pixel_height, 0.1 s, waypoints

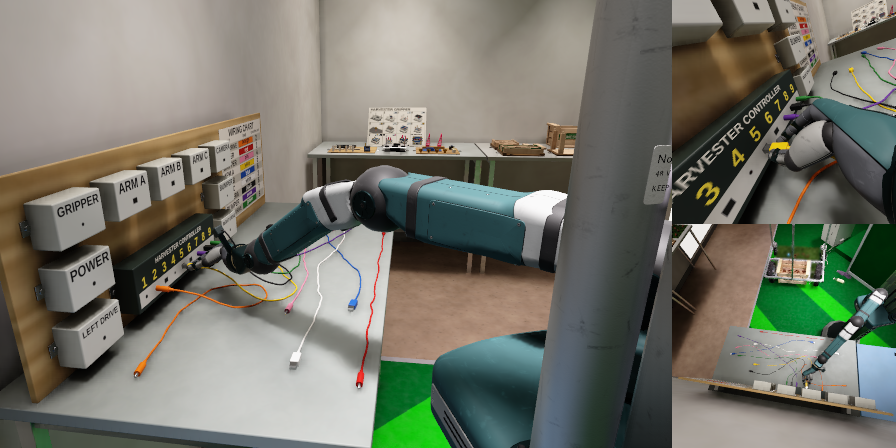R -338 422 1000, -90 42 7, 8 0 100, 3, tips 17 35 124, 16 60 126, 6 45 63. Base. Camera 491, 0 31 95, 100 1 0

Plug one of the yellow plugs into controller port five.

R192264068500501500497t504514496i502484495m501500501 B500500500
